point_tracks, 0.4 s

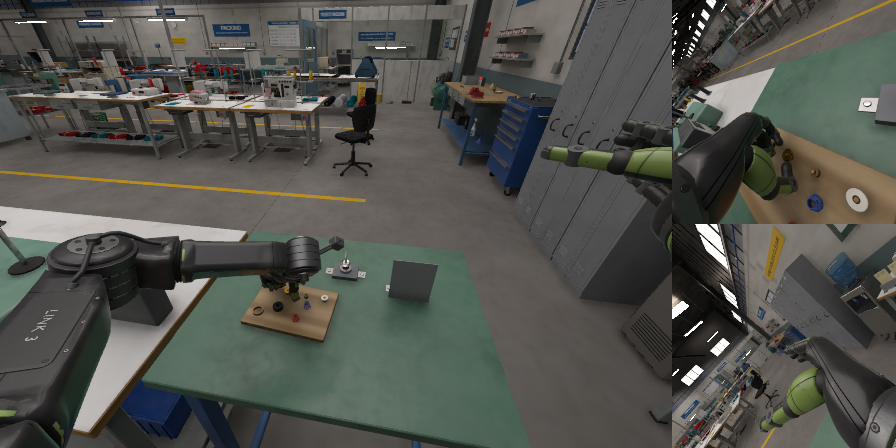R 292 -92 305, -32 -53 78, 94 -27 21, 96, tips 15 -12 123, 21 106 124, 4 106 125, -13 107 122, -28 104 102. L -125 171 686, -4 83 56, 64 45 -62, 15, tips 17 -25 106, 17 -68 107, 6 -43 73, -10 -40 65, -21 -39 58. Base. Camera 537, 0 -84 -54
0: (760.3, 186.8, 0.211)
1: (554.8, 152.3, 0.293)
2: (631.4, 131.1, 0.317)
3: (0.015, -0.012, 0.123)
4: (0.021, 0.106, 0.124)
5: (0.004, 0.106, 0.125)
6: (-0.013, 0.107, 0.122)
7: (-0.028, 0.104, 0.102)
10: (282.4, 254.2, 0.619)
11: (289.3, 294.7, 0.675)
12: (282.0, 286.2, 0.697)
13: (0.017, -0.025, 0.106)
14: (0.017, -0.068, 0.107)
15: (0.006, -0.043, 0.073)
16: (-0.010, -0.040, 0.065)
17: (-0.021, -0.039, 0.058)
base: (0.000, 0.000, 0.000)

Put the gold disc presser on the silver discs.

0: (760.6, 186.8, 0.211)
1: (555.0, 152.4, 0.293)
2: (631.7, 131.1, 0.317)
10: (282.6, 255.8, 0.621)
11: (289.5, 296.2, 0.677)
12: (282.2, 287.4, 0.700)
13: (0.017, -0.026, 0.106)
14: (0.017, -0.069, 0.107)
15: (0.006, -0.044, 0.074)
16: (-0.010, -0.040, 0.066)
17: (-0.021, -0.039, 0.059)
